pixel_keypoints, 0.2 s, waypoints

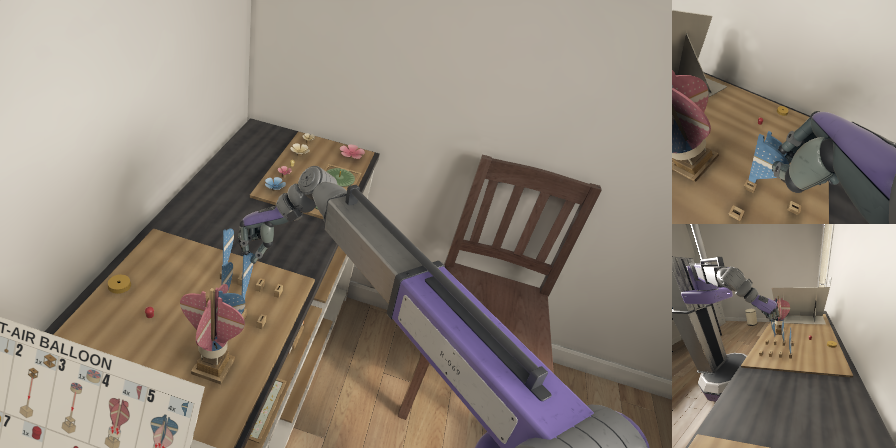R -194 74 1212, -23 93 30, -95 -28 15, 0, tips 15 40 122, 24 54 121, 7 54 122, -8 29 64, -17 31 57. Base. Camera 1026, 13 -77 -63

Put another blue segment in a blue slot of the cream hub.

R425473499418549499410545499t502511496i499495498m499495497r499501499l501500501 B500500500
